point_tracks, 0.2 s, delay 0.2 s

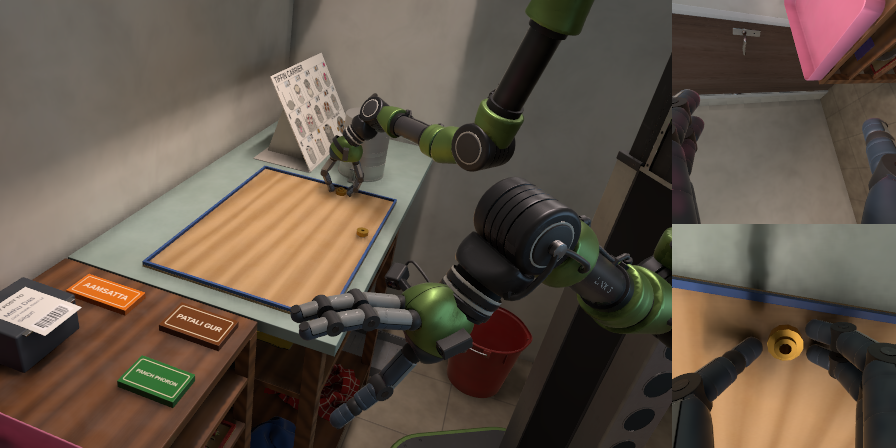R 14 -101 1484, -12 87 49, 99 14 -1, 35, tips 0 -26 145, 12 25 146, -12 26 147. L -7 141 503, -90 38 -20, 20 78 59, 126, tips 0 75 145, 12 -74 147, -12 -74 147. Base. Camera 663, 12 -86 -49
0: (345.5, 147.2, 1.425)
1: (330.5, 185.8, 1.484)
2: (349.8, 188.4, 1.483)
3: (0.000, -0.026, 0.145)
4: (0.012, 0.025, 0.146)
5: (-0.012, 0.026, 0.147)
10: (436.9, 318.5, 0.527)
11: (342.4, 414.0, 0.546)
12: (310.7, 318.8, 0.460)
13: (0.000, 0.075, 0.145)
14: (0.012, -0.074, 0.147)
15: (-0.012, -0.074, 0.147)
base: (0.000, 0.000, 0.000)

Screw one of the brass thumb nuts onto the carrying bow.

0: (345.5, 147.7, 1.426)
1: (332.5, 186.5, 1.485)
2: (347.8, 188.6, 1.485)
3: (0.000, -0.018, 0.143)
4: (0.012, 0.019, 0.145)
5: (-0.012, 0.018, 0.145)
10: (436.7, 318.4, 0.527)
11: (342.3, 413.9, 0.547)
12: (310.5, 318.7, 0.460)
